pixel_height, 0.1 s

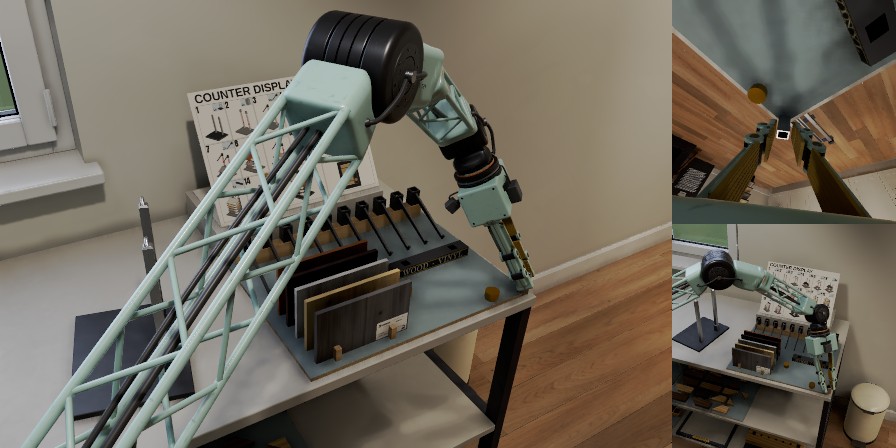R 408 760 1047, 47 87 -15, 30 0 95, 31. Base. Camera 809, 1 53 85, 100 -2 0

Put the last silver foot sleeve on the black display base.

R521273048500500500478 B500500500
